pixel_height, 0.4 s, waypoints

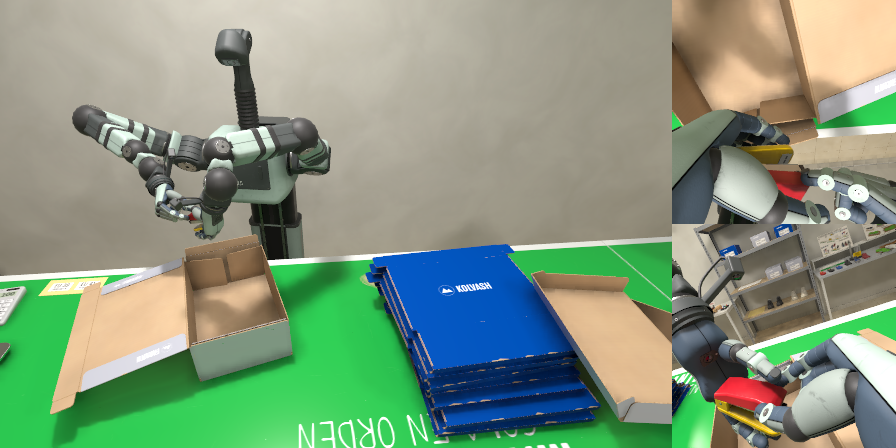R -371 485 841, 89 37 -26, -30 4 -95, 10, tips 13 24 104, 13 55 105, 5 38 53, -9 36 47. L -362 501 833, -76 27 59, -28 -96 7, 62, tips 13 -2 105, 17 -76 105, 3 -77 105, -11 -78 102. Base. Camera 766, -1 53 85, 100 1 0

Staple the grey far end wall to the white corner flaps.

R189213281500500500490t503524491i504477491m500500500r500499500 L195221261492466498495t500498500i500502500m500502500r500502500 B500500500
